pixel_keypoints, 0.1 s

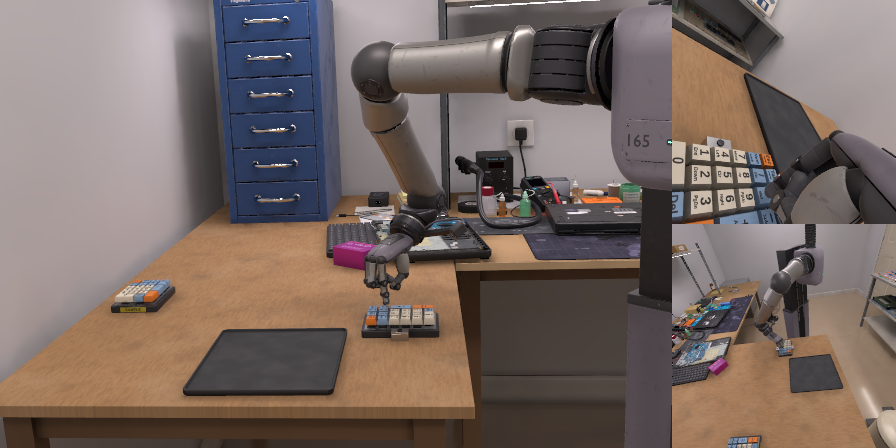R 86 127 1352, -5 100 0, -78 -4 -62, 0, tips 18 37 67, 14 41 105, 5 37 63, -9 34 55. Base. Camera 464, -5 -98 -21

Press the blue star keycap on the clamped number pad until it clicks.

R550507501551611501543611501t500500500i500498500m500500500r500500501 B500500500
